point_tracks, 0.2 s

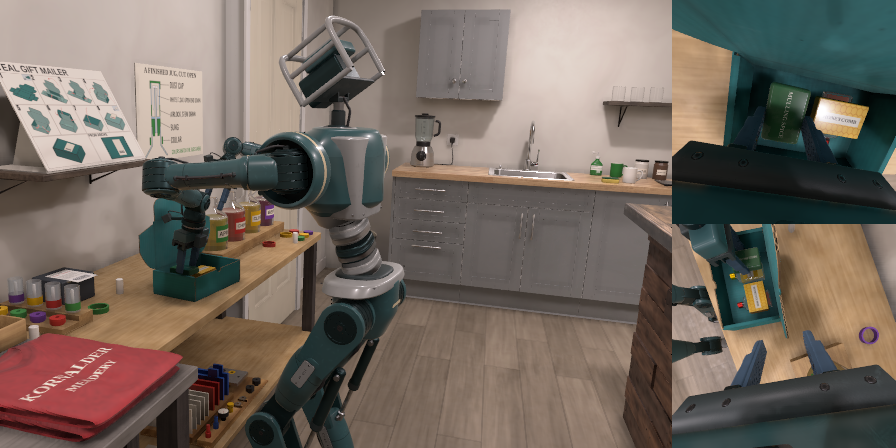R -412 -64 1936, -29 94 -16, -91 -22 36, 50. L -451 128 1743, -22 93 28, 41 -17 89, 49. Base. Camera 574, 4 -98 -20
0: (223.2, 170.5, 1.955)
1: (220.6, 206.0, 1.923)
2: (203.0, 201.7, 1.948)
10: (191.4, 228.3, 1.709)
11: (192.6, 262.7, 1.774)
12: (177.9, 268.2, 1.713)
base: (0.000, 0.000, 0.000)

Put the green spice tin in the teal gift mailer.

0: (223.2, 170.5, 1.955)
1: (220.6, 206.0, 1.923)
2: (203.1, 201.7, 1.948)
10: (191.2, 234.8, 1.715)
11: (191.4, 269.2, 1.776)
12: (178.7, 274.1, 1.723)
